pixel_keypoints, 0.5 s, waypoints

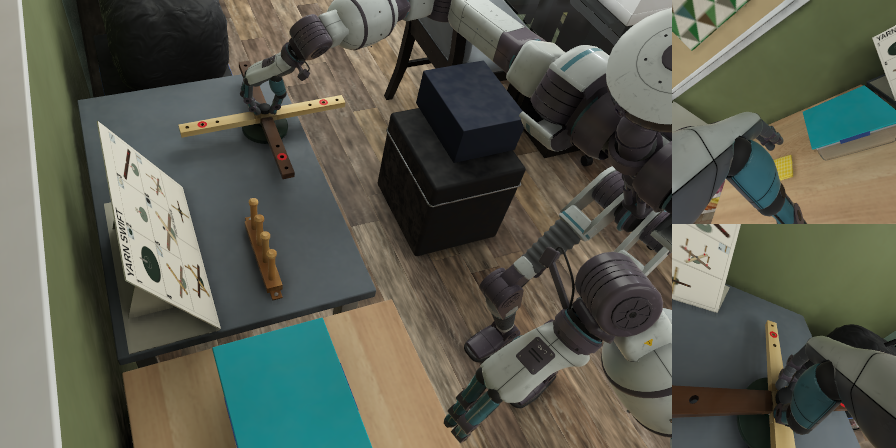R -192 -313 1668, -7 63 78, -99 -14 3, 21, tips 20 35 153, 33 75 153, 9 79 154. L 231 257 922, -7 61 79, 82 -41 40, 119, tips 22 14 152, 30 -130 154, 6 -130 154. Base. Camera 1210, 8 -62 -78

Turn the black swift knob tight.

R425270499427329496424319504t503526492i499494498m499489495 L677705500
